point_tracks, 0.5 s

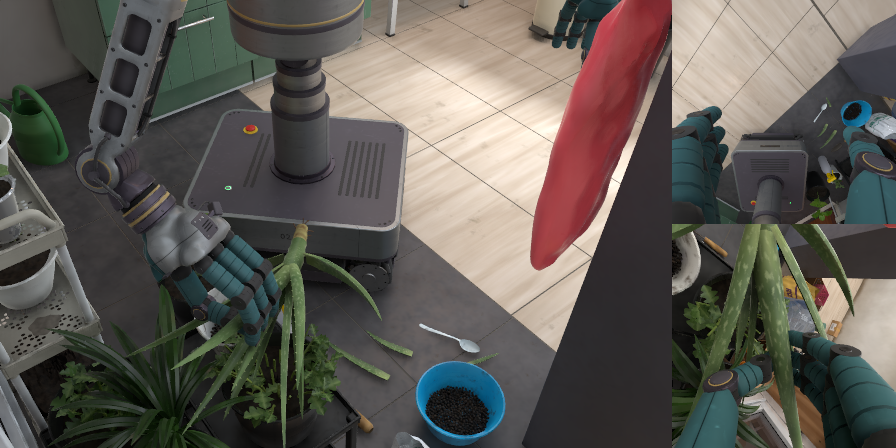R -144 164 1148, 62 74 26, 71 -38 -59, 0, tips 0 -17 231, 37 13 235, 0 10 234, -37 13 234. L 589 -391 1637, 0 72 69, -13 68 -72, 202, tips 0 120 232, 37 -117 234, 0 -117 234, -37 -117 234. Camera 1582, 0 -73 -69
0: (203.5, 268.3, 1.116)
1: (246.9, 321.1, 1.154)
2: (254.4, 317.6, 1.142)
3: (0.000, -0.017, 0.231)
4: (0.037, 0.013, 0.235)
5: (0.000, 0.010, 0.234)
6: (-0.037, 0.013, 0.234)
10: (590.4, 15.7, 1.555)
11: (583.3, 86.5, 1.558)
12: (571.8, 39.7, 1.717)
13: (0.000, 0.120, 0.232)
14: (0.037, -0.117, 0.234)
15: (0.000, -0.117, 0.234)
16: (-0.037, -0.117, 0.234)

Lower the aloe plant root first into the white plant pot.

0: (202.5, 236.5, 1.132)
1: (248.2, 288.9, 1.163)
2: (255.3, 284.1, 1.151)
3: (0.000, 0.001, 0.223)
4: (0.037, 0.000, 0.230)
5: (0.000, 0.003, 0.231)
6: (-0.037, 0.003, 0.230)
10: (590.3, 15.5, 1.555)
11: (583.3, 86.3, 1.558)
12: (571.8, 39.6, 1.717)
